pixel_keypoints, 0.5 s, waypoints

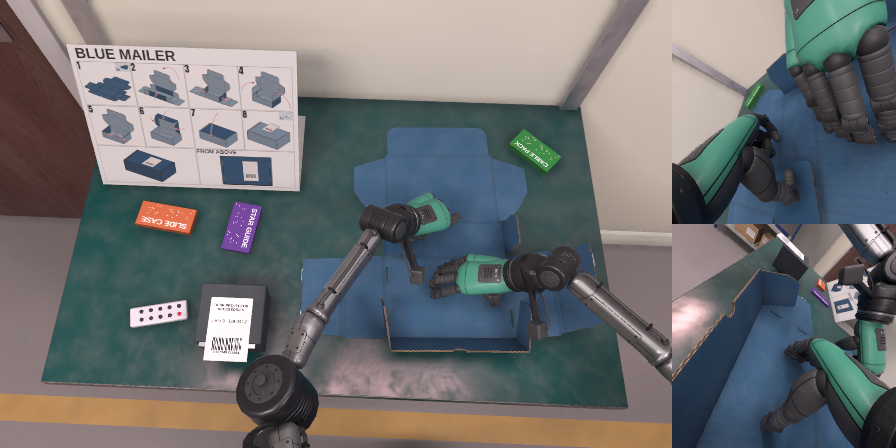R 250 142 1087, -2 39 92, -98 -18 6, 96, tips 15 -10 123, 22 106 124, 4 106 125, -12 107 122, -28 103 103. L 185 16 1142, 2 23 97, -91 40 -8, 30, tips 16 -16 107, 16 -78 108, 6 -43 74, -10 -40 66, -22 -39 60. Base. Camera 1848, 0 -40 -91

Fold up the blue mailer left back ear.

R639584517656621513597606516t498503501i500500500m501505501r500500500l499501500 L585463435566501441593487440t499501500m500500500l500500499 B500500500
